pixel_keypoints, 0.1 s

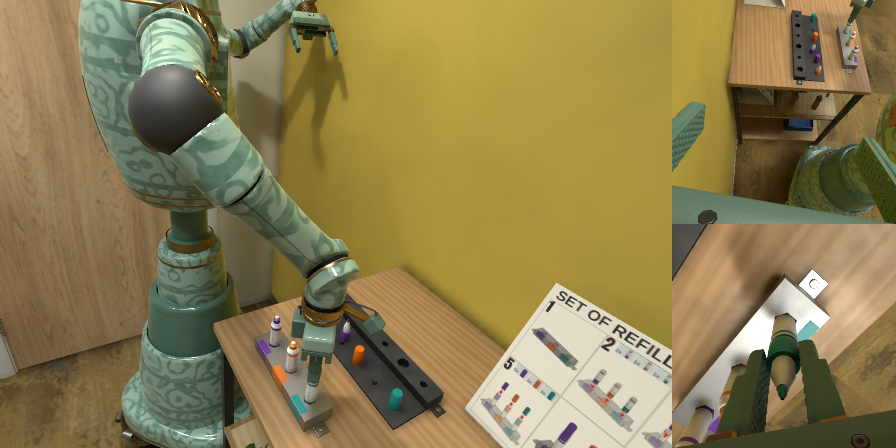R -37 249 655, -12 88 46, -6 46 -89, 23. L -57 -526 1137, 25 92 -29, -91 12 -40, 110. Base. Camera 636, 12 -88 -46

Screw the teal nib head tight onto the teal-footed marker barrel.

R485633500483702495473723506 L471192500
